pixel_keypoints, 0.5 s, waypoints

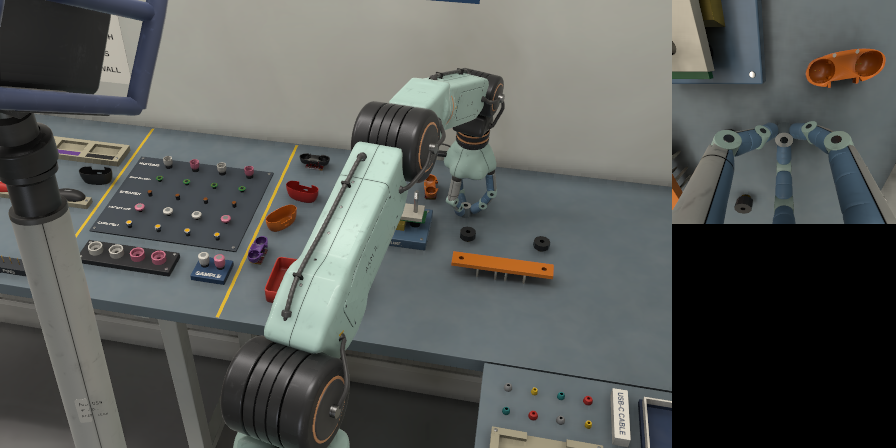R 251 -37 1538, 3 76 65, 68 -49 55, 16, tips 0 -16 147, 13 8 147, -14 8 147. Base. Camera 1002, -2 -76 -65

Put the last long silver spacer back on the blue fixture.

R635362478626445482632437477t500504498i495497498m505497498 B500500500
